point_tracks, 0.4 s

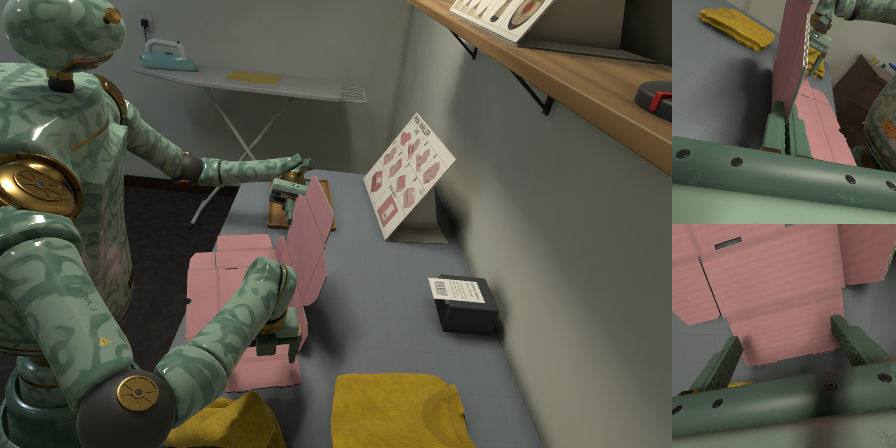R -137 248 866, -16 73 66, 97 -2 24, 100. L -107 -11 1147, 7 68 -73, -93 -22 -30, 2. Base. Camera 695, 11 -86 -49
0: (264.4, 317.8, 0.786)
1: (227.6, 359.5, 0.851)
2: (293.0, 354.0, 0.880)
10: (291.3, 188.1, 1.235)
11: (287.2, 217.5, 1.144)
12: (295.8, 219.6, 1.151)
base: (0.000, 0.000, 0.000)

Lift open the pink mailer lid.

0: (264.4, 318.0, 0.787)
1: (227.6, 359.6, 0.851)
2: (292.9, 354.1, 0.881)
10: (291.5, 187.9, 1.235)
11: (281.9, 216.1, 1.140)
12: (301.4, 220.7, 1.155)
